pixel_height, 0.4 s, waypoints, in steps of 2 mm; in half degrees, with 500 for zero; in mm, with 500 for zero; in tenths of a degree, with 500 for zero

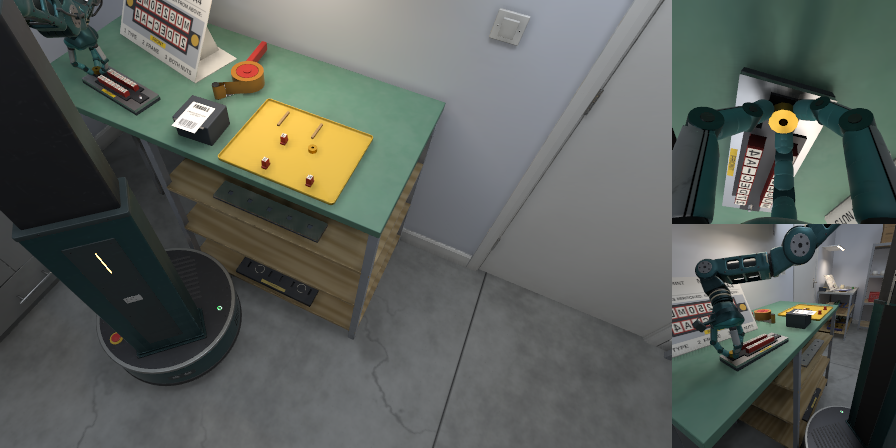R -749 895 1207, 1 100 0, 74 0 67, 23, tips 0 -20 151, 16 9 152, -17 10 152. Base. Camera 1836, 4 82 56, 100 -5 0

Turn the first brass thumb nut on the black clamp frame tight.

R095067471501605500485t500513494i483490490m518490490 B500500500
